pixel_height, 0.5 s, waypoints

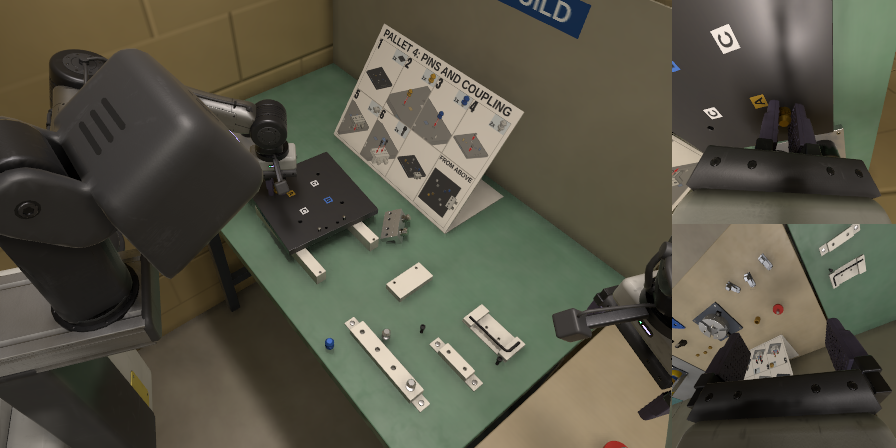R 316 501 228, 0 100 0, -26 0 96, 94. L -134 783 771, 0 100 0, -100 0 -8, 15. Base. Camera 847, 0 77 64, 100 0 0

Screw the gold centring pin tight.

R628360345 L276185064499627500485 B500500500
